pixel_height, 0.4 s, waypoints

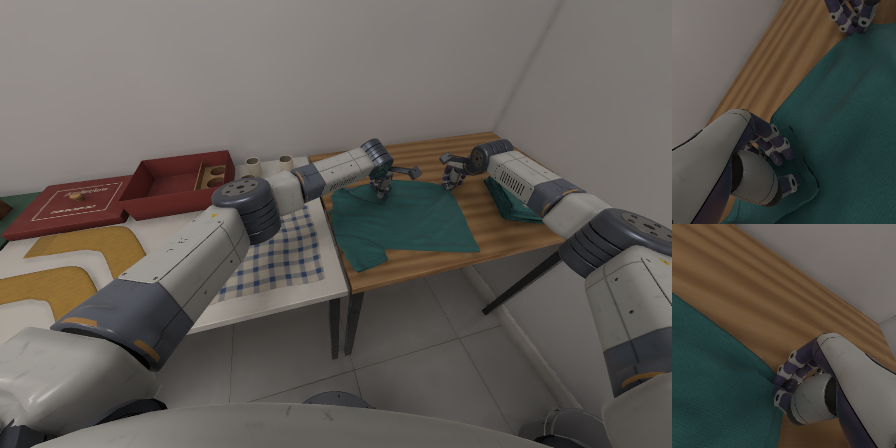R 392 501 627, 0 100 4, 8 -4 100, 0, tips 17 44 122, 22 58 125, 4 58 124, -13 53 122, -28 55 109. L 155 491 580, 2 100 3, -42 4 -91, 17, tips 15 -31 125, 22 -62 126, 4 -64 125, -13 -61 122, -29 -63 110. Base. Head 4 48. Camera 516, 0 74 67, 100 0 0

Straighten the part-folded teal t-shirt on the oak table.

R446186013500500500501t500508497i499491497m500498499r500500500l500500500 L381192026500500500518t500510499i500490500m500493500r501489500l501488499 B500500500
